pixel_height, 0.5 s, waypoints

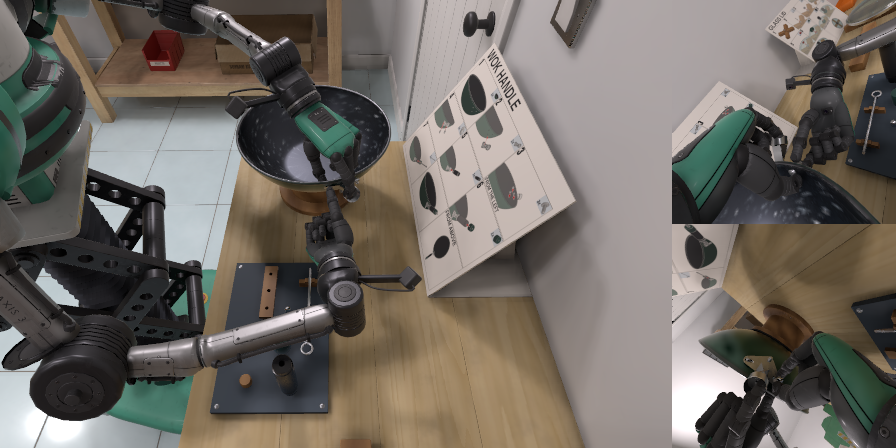R -15 512 469, -18 -43 89, -5 90 42, 0, tips 16 37 124, 16 57 126, 6 45 63, -10 43 56, -22 42 51. L -4 492 473, 16 97 -16, -70 23 68, 32, tips 15 -13 124, 15 -76 125, 6 -45 63, -10 -43 56, -22 -41 51. Base. Camera 646, -1 78 62, 100 1 0

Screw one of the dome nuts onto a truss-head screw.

R329195136500500500500t501509497i502489496m500500500r500500501l500500500 L336186154500500500485t501480497i502514498m500500501r500500500l501500501 B500500500
